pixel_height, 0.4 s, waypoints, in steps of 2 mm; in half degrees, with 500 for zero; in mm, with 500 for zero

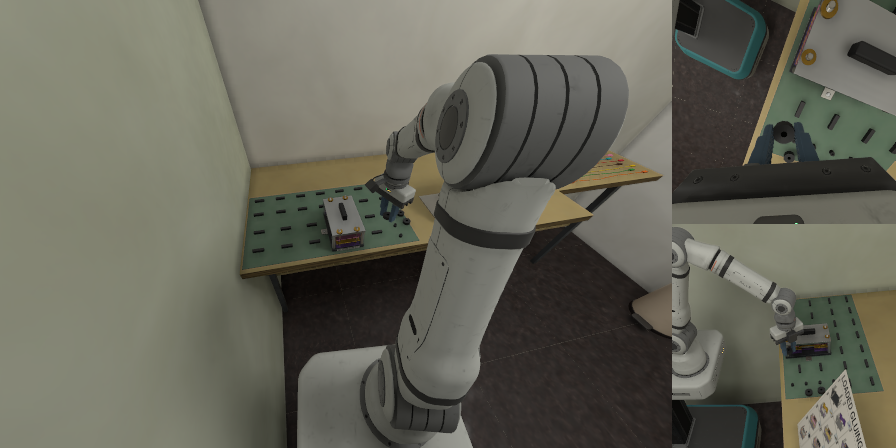R 162 481 510, 0 100 0, -62 0 79, 26. Camera 1456, 0 72 70, 100 0 0

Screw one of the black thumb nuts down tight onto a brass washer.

R366217487500416500489
